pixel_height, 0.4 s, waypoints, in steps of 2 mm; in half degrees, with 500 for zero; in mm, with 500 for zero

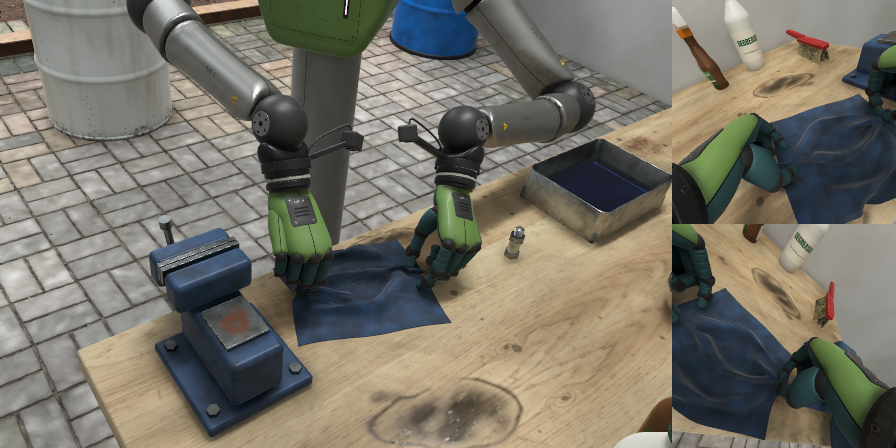R 9 588 611, -5 100 -1, 41 1 -91, 0, tips 15 39 123, 16 55 124, 6 45 63, -10 43 56, -22 42 51. L 173 603 666, -38 91 -14, -32 1 95, 16, tips 15 -25 124, 15 -69 125, 6 -43 74, -10 -41 66, -22 -39 59. Camera 1518, 5 62 79, 100 -9 0

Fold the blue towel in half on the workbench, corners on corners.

R304284465t501512495i502489495m500500501r500500500l500500500 L416273457500500500488t500489498i501511498m500500497r500500497l501500498
